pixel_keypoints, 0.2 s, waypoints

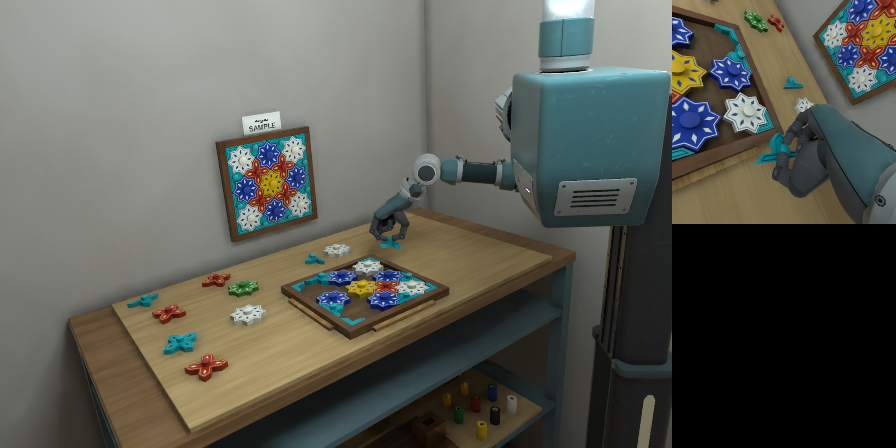R 145 48 1374, 9 94 34, -96 -1 27, 4, tips 17 34 106, 18 60 108, 6 45 63, -10 42 56, -22 42 51. Base. Camera 580, -8 -94 -33

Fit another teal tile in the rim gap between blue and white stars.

R548472469553536471547537467t501506497i501494497m500500500r500500500l501499501 B500500500
